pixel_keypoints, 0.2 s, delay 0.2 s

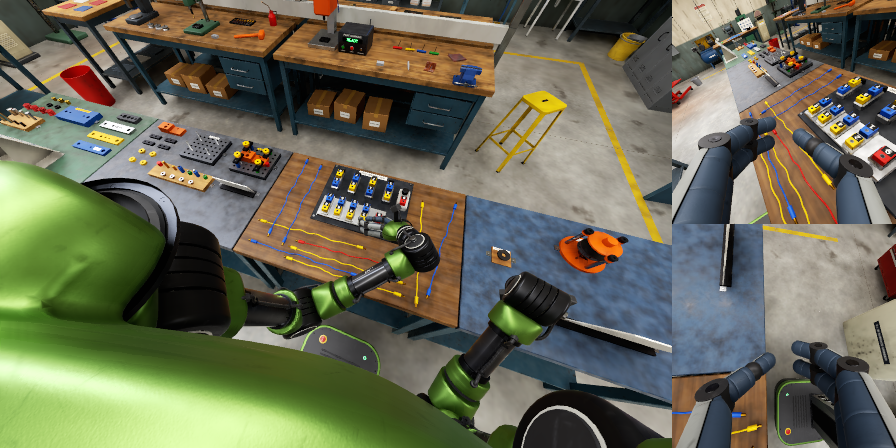R 488 252 584, 44 73 53, -30 67 -67, 18, tips 0 -18 145, 12 17 147, -12 17 147. L 98 -10 741, -71 -25 66, 71 -32 63, 18, tips 0 18 145, 12 -17 146, -12 -17 146. Base. Head 22 59. Camera 940, 0 -51 -86

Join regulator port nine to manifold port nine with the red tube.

R685604499683630504688656495t500500500i500500500m500500500 L561509499533490504524498495t500500501i500500501m500500501 B519527574
